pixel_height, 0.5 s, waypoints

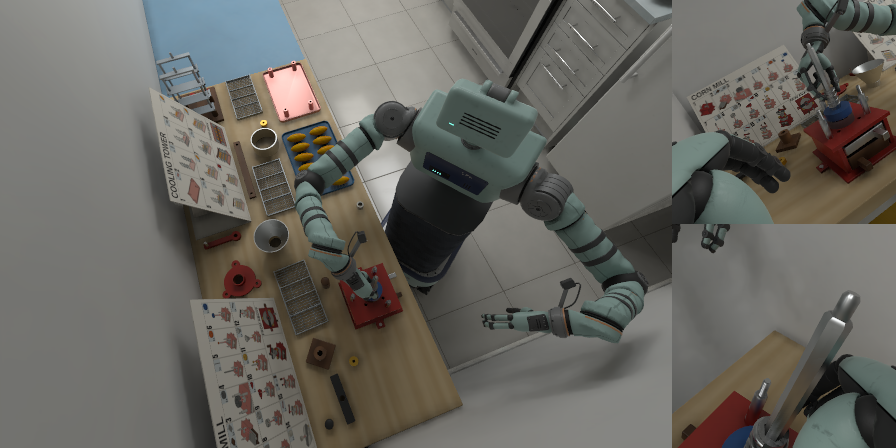R 70 899 193, 36 92 16, 39 0 -92, 14, tips 14 21 104, 14 57 105, 6 38 53. L 377 866 116, -32 91 27, 93 24 28, 63, tips 12 -2 105, 18 -77 106, 3 -77 105. Base. Camera 1047, -3 92 39, 100 3 0

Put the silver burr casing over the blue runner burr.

R362282181500503500509t499493500i499507500m500498507 L497313182500500500501t500500500i500499500m500500500 B500500500
